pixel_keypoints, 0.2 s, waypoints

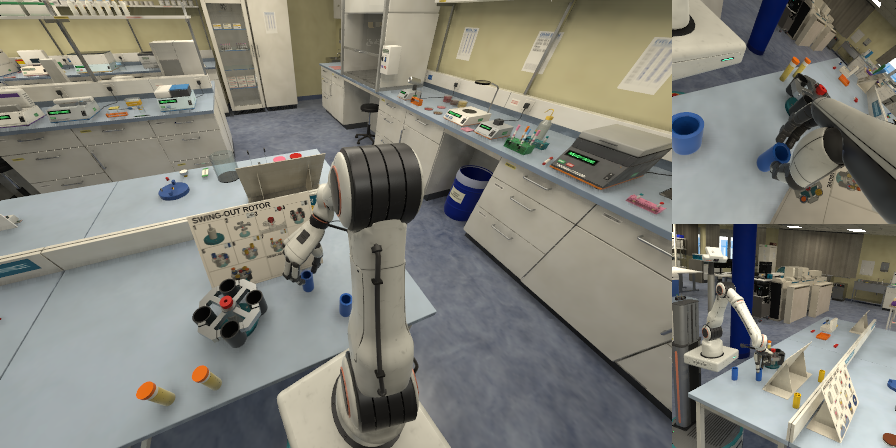R -102 176 790, -1 73 68, -76 44 -48, 35, tips 22 39 176, 33 95 177, 9 96 177, -14 57 91, -30 55 82. Base. Camera 759, 0 -73 -68

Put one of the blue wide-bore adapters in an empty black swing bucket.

R467540500475568495466577505t503535488i498482495m500482494r500500496l501501496 B500500500
